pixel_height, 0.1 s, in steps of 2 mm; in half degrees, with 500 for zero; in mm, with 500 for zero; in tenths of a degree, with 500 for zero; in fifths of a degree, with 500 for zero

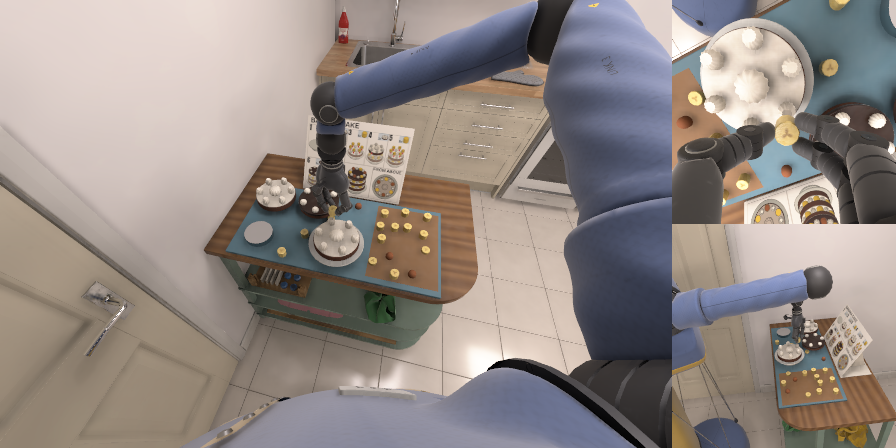R -9 653 591, 1 100 1, -75 0 66, 19, tips 0 -21 176, 15 21 178, -15 20 177. Base. Head -8 51. Camera 1635, 0 78 62, 100 0 0

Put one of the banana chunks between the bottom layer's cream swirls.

R325212488499503500485t500506498i500494498m500495498 B500500500
